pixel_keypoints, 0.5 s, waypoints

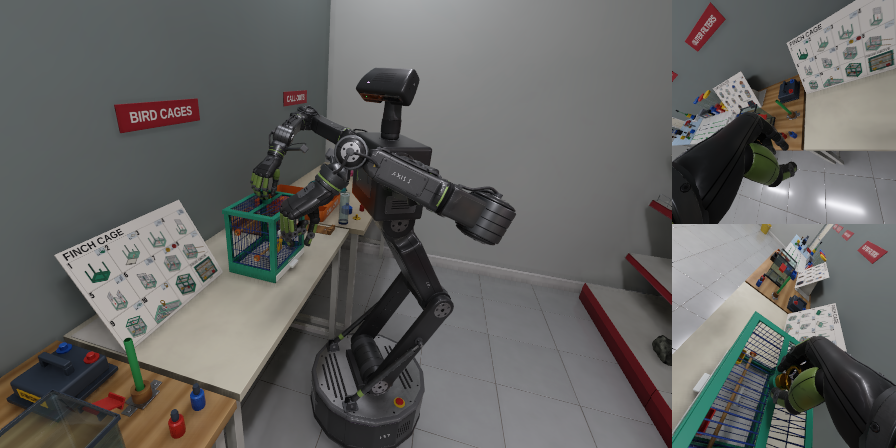R -242 -106 1216, -10 91 41, -43 33 -84, 28, tips 15 26 124, 21 66 124, 3 71 126, -13 66 121, -28 68 110. L -81 37 739, -4 91 41, 97 -5 22, 10, tips 15 -29 125, 15 -64 126, 6 -43 74, -9 -40 66, -22 -39 60. Base. Camera 691, 5 -91 -41

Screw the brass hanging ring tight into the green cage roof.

R433406502431450508434459497t500492500i500509501m501505499r500510500l500511500 L462446500467523499456524501t500501500i500500500m500500500r500500500l500500500 B500500500
